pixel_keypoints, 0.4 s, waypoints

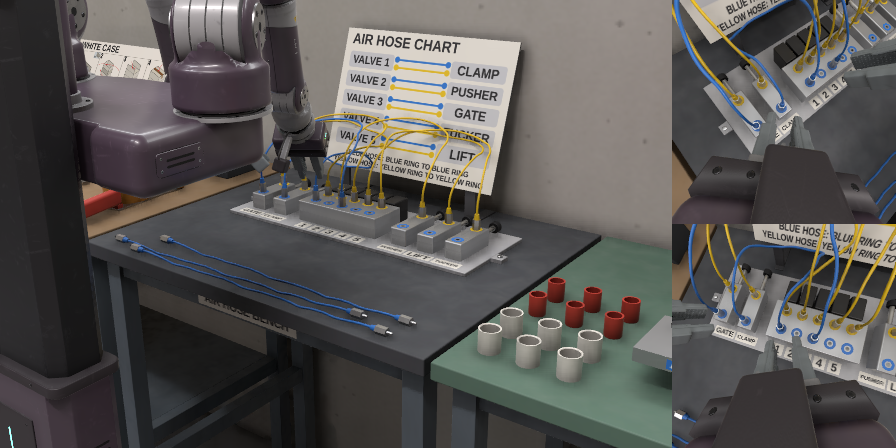R -48 -105 1718, 17 54 83, 98 2 -22, 24. L -153 -127 1806, 64 69 32, 6 37 -93, 23. Base. Camera 621, -2 -94 -34

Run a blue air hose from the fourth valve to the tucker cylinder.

R482350466477433451500428458 L379328481404412486408399485 B500500500
